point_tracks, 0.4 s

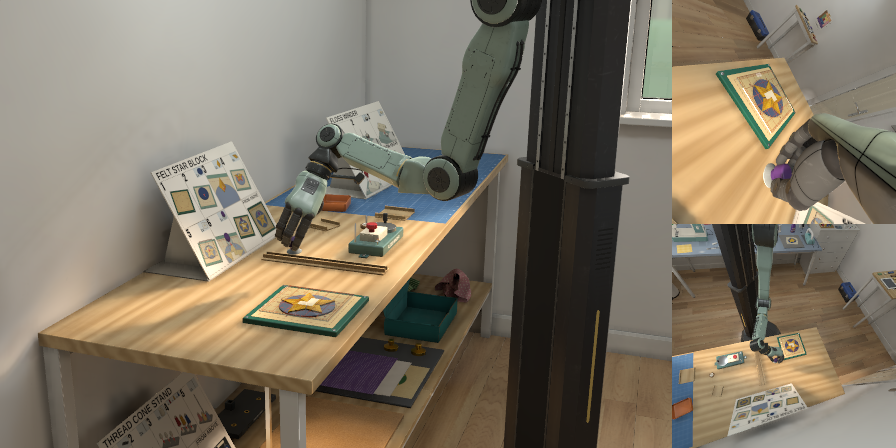R -99 39 2106, -35 84 42, -25 35 -90, 21, tips 19 36 148, 27 76 150, 5 76 150, -16 71 146. Base. Camera 746, 0 -96 -29
0: (311.1, 197.4, 2.055)
1: (297.2, 235.9, 2.124)
2: (292.4, 242.0, 2.088)
3: (0.019, 0.036, 0.148)
4: (0.027, 0.076, 0.150)
5: (0.005, 0.076, 0.150)
6: (-0.016, 0.071, 0.146)
base: (0.000, 0.000, 0.000)

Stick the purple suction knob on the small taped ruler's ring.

0: (309.1, 209.8, 1.971)
1: (290.6, 252.1, 2.022)
2: (288.8, 255.9, 1.998)
3: (0.022, 0.056, 0.142)
4: (0.027, 0.062, 0.145)
5: (0.005, 0.070, 0.148)
